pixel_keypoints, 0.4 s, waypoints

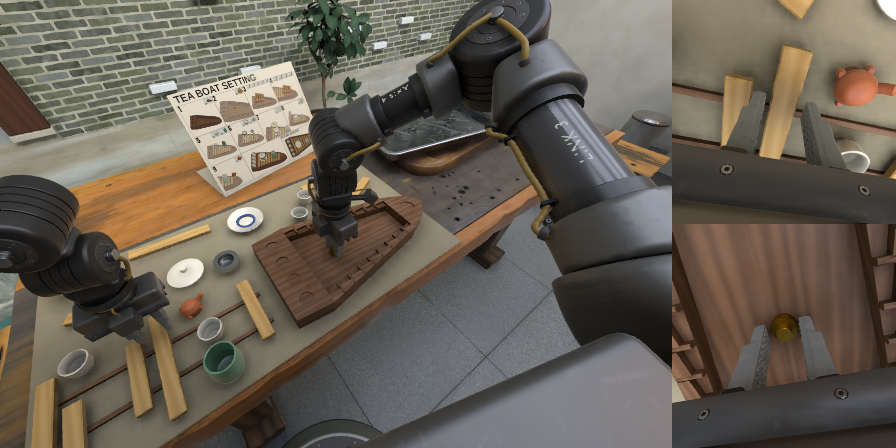R -4 55 643, 0 69 72, 57 59 -57, 28. L -339 195 497, 0 69 72, 82 -41 40, 34. Base. Head -19 46. Camera 544, 0 -69 -72

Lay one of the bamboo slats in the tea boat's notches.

R497479499492524499503543499 L285614523336648520305672521 B500500500 E500500
